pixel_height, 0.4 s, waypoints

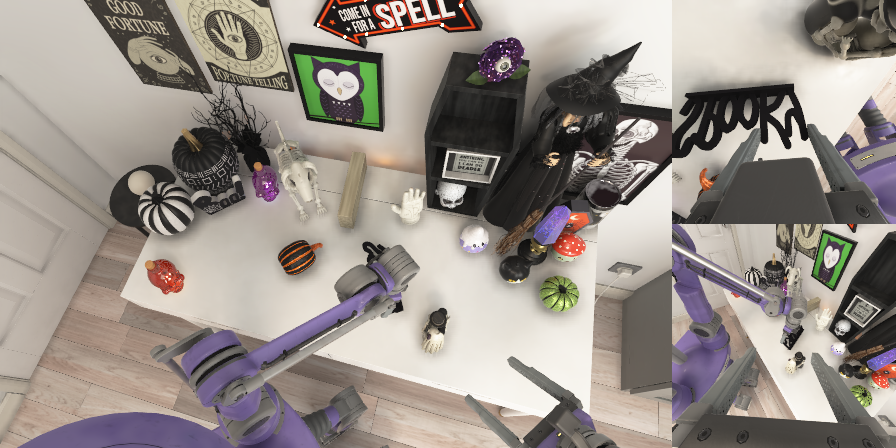R 160 742 69, -48 64 61, 79 2 61, 80. L -11 1126 314, -17 98 -2, 16 0 -99, 67. Camera 1213, -10 90 43, 99 11 0

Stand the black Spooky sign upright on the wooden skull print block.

R494383471 L383287131496504535490
